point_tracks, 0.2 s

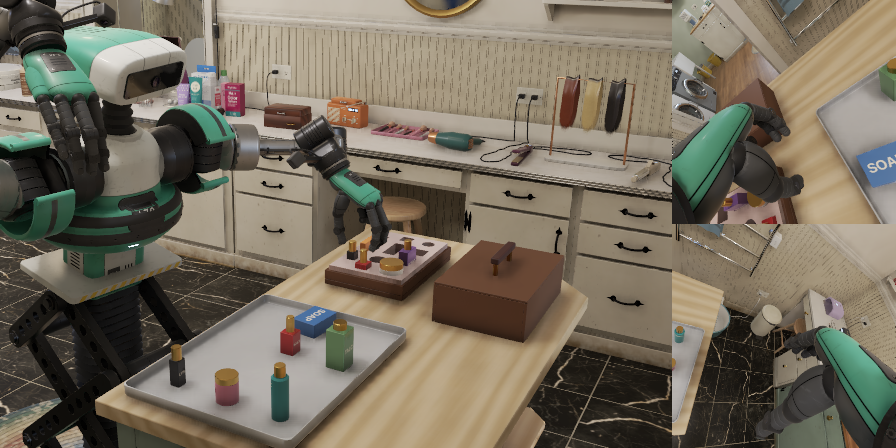R -336 -92 1061, -1 95 32, 63 26 -73, 96, tips 15 -12 123, 21 106 124, 4 106 125, -13 107 122, -28 104 102. L 43 33 1552, 0 95 32, -88 -15 45, 53, tips 15 -13 124, 24 -81 125, 7 -81 125, -10 -40 66, -21 -39 59. Base. Camera 691, 1 -95 -32
0: (71.4, 60.9, 1.022)
1: (62.7, 144.9, 1.103)
2: (98.1, 162.1, 1.018)
3: (0.015, -0.012, 0.123)
4: (0.021, 0.106, 0.124)
5: (0.004, 0.106, 0.125)
6: (-0.013, 0.107, 0.122)
7: (-0.028, 0.104, 0.102)
10: (357.9, 179.7, 1.515)
11: (340.6, 236.9, 1.569)
12: (374.5, 243.0, 1.536)
13: (0.015, -0.013, 0.124)
14: (0.024, -0.081, 0.125)
15: (0.007, -0.081, 0.125)
16: (-0.010, -0.040, 0.066)
17: (-0.021, -0.039, 0.059)
base: (0.000, 0.000, 0.000)

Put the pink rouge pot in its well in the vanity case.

0: (71.2, 61.1, 1.022)
1: (62.6, 145.1, 1.103)
2: (98.0, 162.4, 1.019)
10: (340.8, 186.9, 1.469)
11: (323.5, 245.6, 1.523)
12: (358.2, 252.0, 1.490)
15: (0.006, -0.081, 0.125)
17: (-0.021, -0.040, 0.059)
